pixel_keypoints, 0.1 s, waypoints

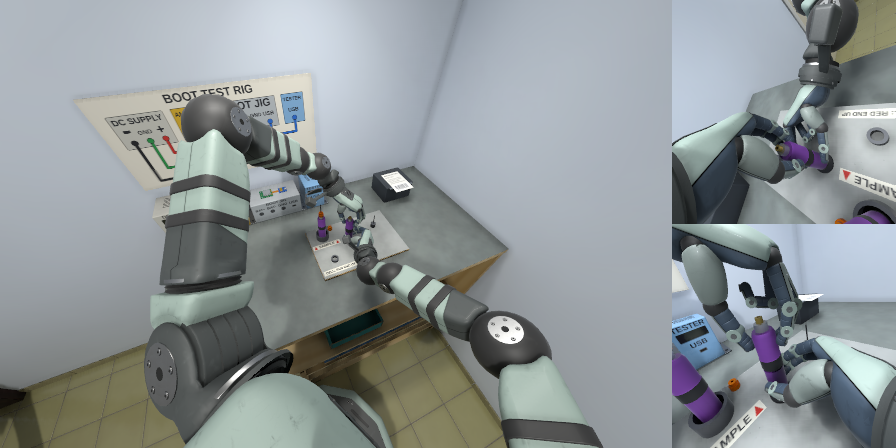R 45 34 739, -61 -12 79, 72 -52 47, 17, tips 13 25 104, 21 54 105, 5 55 105, -8 36 47. L 43 -8 698, 0 67 74, -97 -17 16, 21, tips 13 -22 105, 20 -56 105, 5 -56 105, -9 -34 51. Base. Head 39 47. Camera 612, 0 -67 -74

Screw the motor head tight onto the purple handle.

R539525501511518506514512497t502528488i497484494m499487494r500499501 L515450501504497489520493512t500500500i500498500m500499500r500500500 B500500500 E495500
